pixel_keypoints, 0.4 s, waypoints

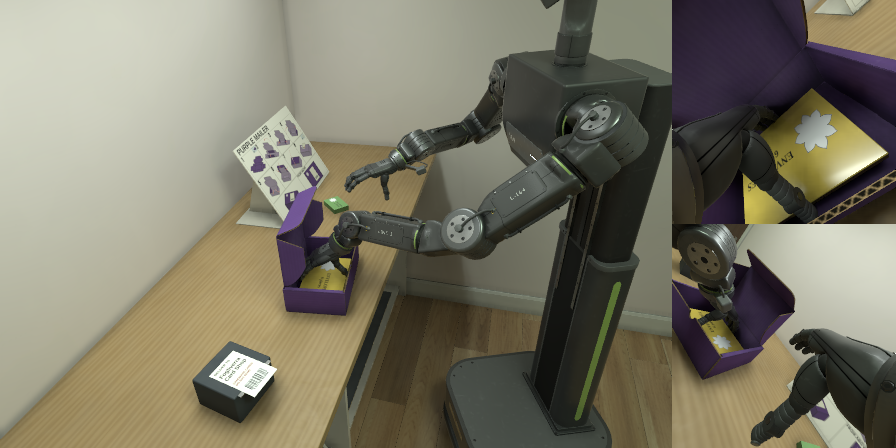R 90 -82 1390, -34 85 40, -90 -17 -39, 81, tips 13 -23 96, 17 101 96, 3 102 98, -11 102 95, -24 99 77. L -30 140 1306, 7 85 53, 98 4 -19, 81, tips 13 26 94, 17 -100 97, 4 -100 99, -10 -100 97, -24 -92 82. Base. Camera 1629, -7 -85 -53

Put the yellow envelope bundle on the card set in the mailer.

R546391519542453519514439515t500505503i500496503m500495503r500495504l500496504 L484511491506568492469565492t499500500i500501501m500500500r500501500l500500500 B500500500
